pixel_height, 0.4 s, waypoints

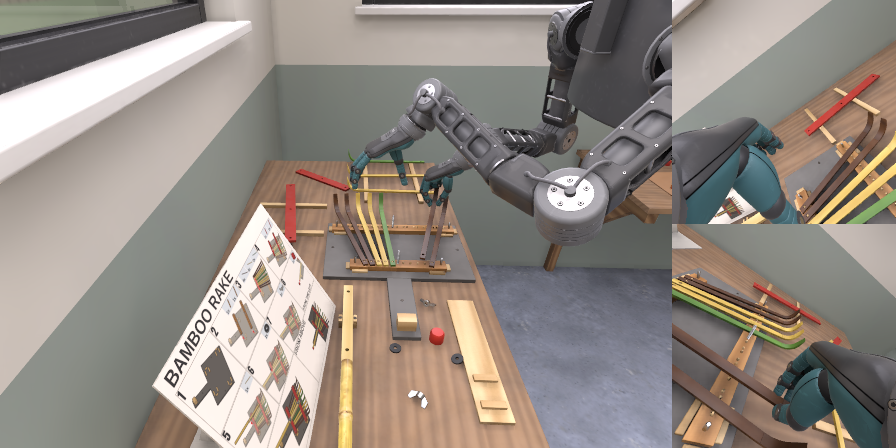R 293 587 1050, 0 100 3, -96 -1 27, 8, tips 15 36 124, 24 59 125, 6 59 125, -10 43 56. L 104 430 873, 0 100 0, 100 0 -3, 96, tips 15 12 123, 21 -106 124, 4 -106 125, -13 -107 122. Base. Camera 650, 0 54 84, 100 0 0

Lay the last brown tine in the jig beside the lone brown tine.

R433203056500499500492t501515494i499493498m500493497r500499500 L379179220 B500500500
